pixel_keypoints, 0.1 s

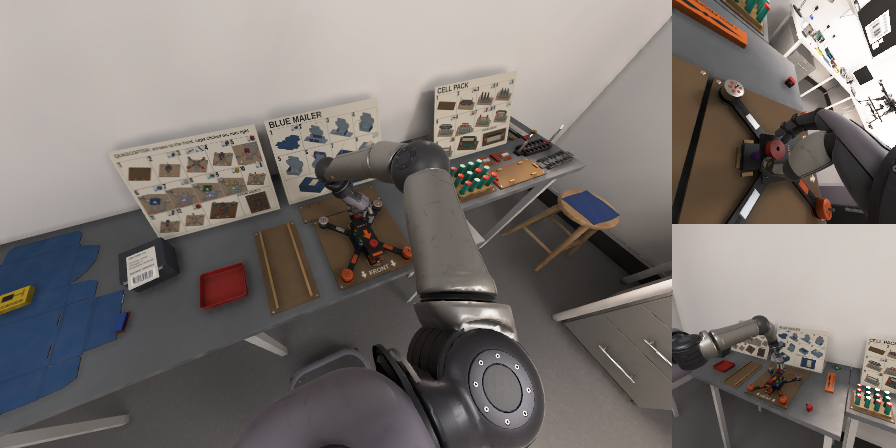R 74 -34 744, 1 57 82, 96 24 -17, 31, tips 13 17 104, 20 61 105, 6 61 105, -8 34 55. Base. Head -22 55. Camera 665, 0 -57 -82

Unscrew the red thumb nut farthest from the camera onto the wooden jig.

R524446499517478506525490491t499500500i500500500r500500500 B500500500
